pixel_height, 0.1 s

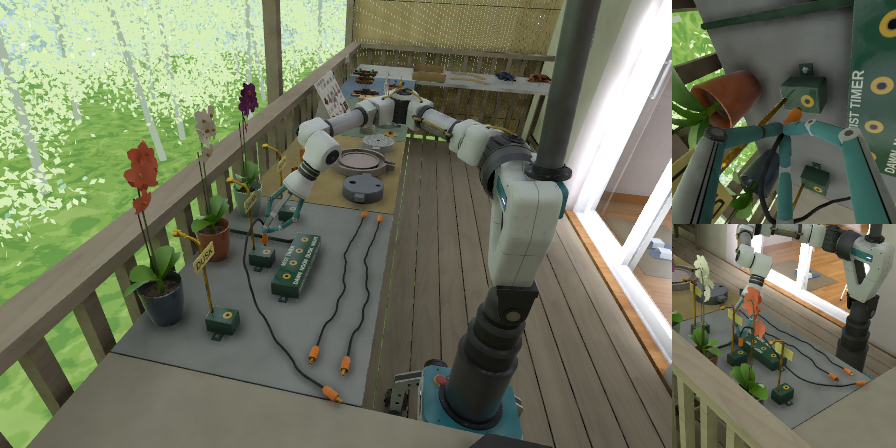R -181 631 943, -57 81 -17, 58 25 -77, 2, tips 0 -7 200, 5 2 197, -8 6 200. Base. Camera 757, 2 54 84, 100 -4 0

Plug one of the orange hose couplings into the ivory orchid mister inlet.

R267232113500500500498t500510496i496498498m512492495 B500500500
